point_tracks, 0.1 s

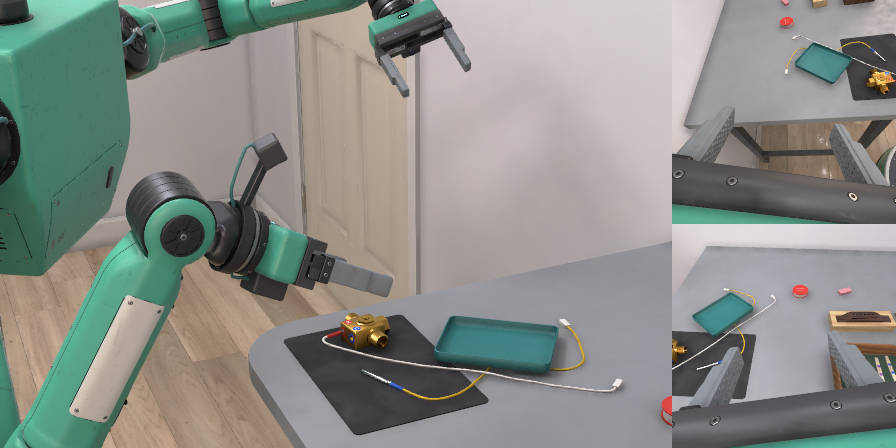R 19 51 1131, 82 27 51, 48 16 -86, 84. L 150 -228 1712, 41 79 -45, -91 40 -13, 94. Camera 730, -3 -92 -38
0: (252.3, 242.6, 1.070)
1: (329.7, 263.6, 1.176)
2: (380.6, 284.4, 1.086)
10: (398.8, 18.2, 1.766)
11: (399.5, 88.1, 1.704)
12: (466.3, 60.0, 1.719)

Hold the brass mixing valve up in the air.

0: (262.5, 210.5, 1.099)
1: (329.6, 245.2, 1.204)
2: (375.6, 266.7, 1.127)
10: (390.7, 34.5, 1.730)
11: (393.0, 106.4, 1.671)
12: (456.4, 82.2, 1.691)
